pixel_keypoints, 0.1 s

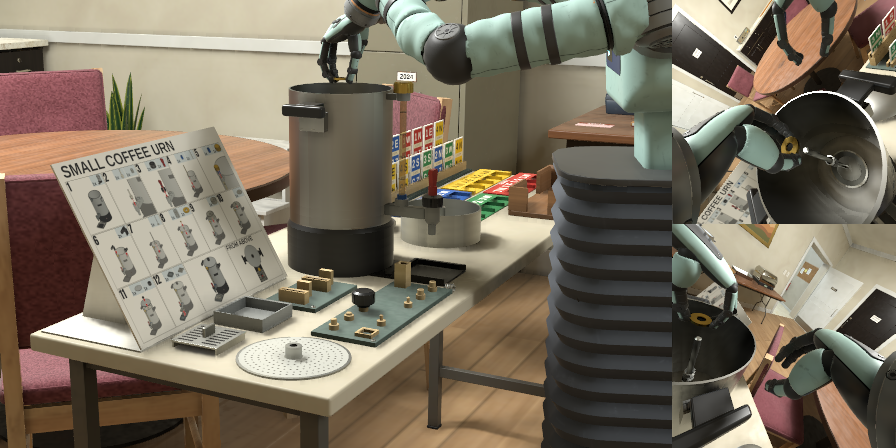R 14 -320 2038, -20 98 -7, -96 -21 -19, 26, tips 13 20 105, 21 58 105, 6 59 105. L 10 -267 1904, 0 97 23, 80 14 -59, 22, tips 12 -23 105, 20 -57 106, 6 -57 105. Base. Camera 548, 0 -97 -24

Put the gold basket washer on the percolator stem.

R518164500516256499496248500t500501499i500500500m500500500 L505198505510299508499297503t502490498i499505499m500505498 B500500500
